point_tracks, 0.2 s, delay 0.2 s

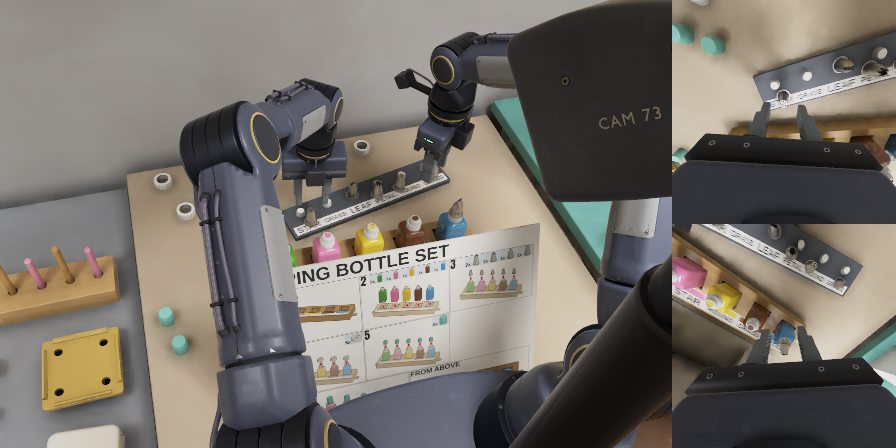R 170 -99 1079, -5 62 78, 55 -63 54, 38. L -45 -50 1153, -6 62 78, 99 -5 12, 38. Base. Camera 951, 5 -63 -78
0: (446.2, 113.8, 0.986)
1: (425.0, 176.1, 1.064)
2: (440.6, 156.8, 1.095)
10: (312.9, 149.6, 1.059)
11: (326.3, 195.1, 1.156)
12: (295.3, 196.6, 1.149)
base: (0.000, 0.000, 0.000)

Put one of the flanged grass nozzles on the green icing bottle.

0: (446.1, 113.7, 0.986)
1: (424.9, 176.1, 1.064)
2: (440.5, 156.8, 1.095)
10: (312.5, 153.9, 1.066)
11: (325.8, 198.6, 1.163)
12: (295.1, 200.1, 1.157)
